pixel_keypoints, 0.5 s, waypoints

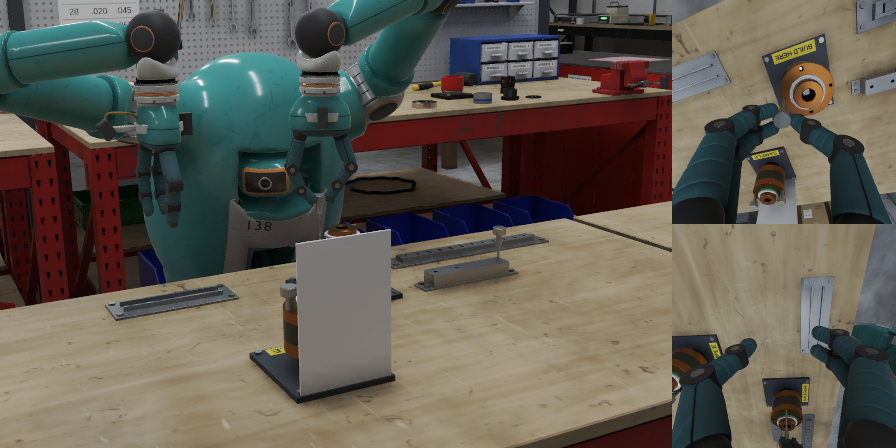R -240 -20 1247, 1 97 25, -45 -21 87, 61, tips 0 -40 146, 12 38 147, -12 38 147. L -24 -47 1343, 0 97 24, 99 -2 11, 11, tips 0 15 145, 12 -15 146, -12 -13 146. Base. Camera 1320, -2 -97 -26

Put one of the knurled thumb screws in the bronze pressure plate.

R323349500338486498320467501t500499500i500500500m500501500 L483345502490464502477464503t500492497i500508497m500506498
